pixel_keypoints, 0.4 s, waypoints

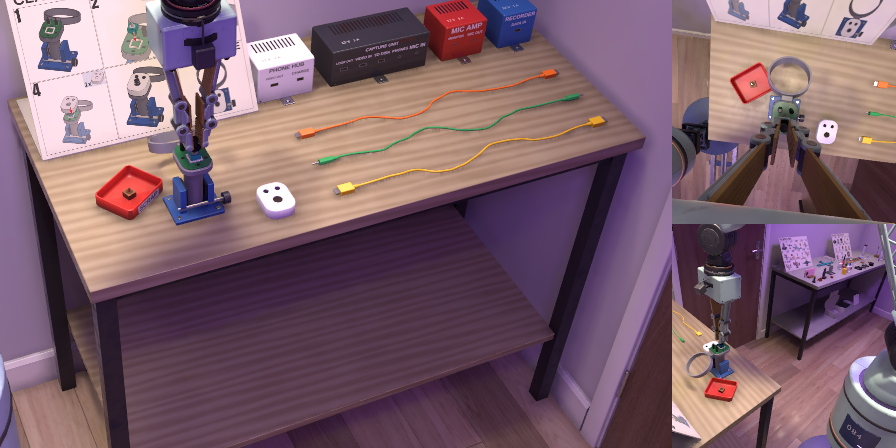R -233 -150 1840, -7 72 69, 90 -25 36, 13. Base. Camera 1342, 7 -72 -69

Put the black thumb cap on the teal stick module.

R358281504353371505364368502 B500500500
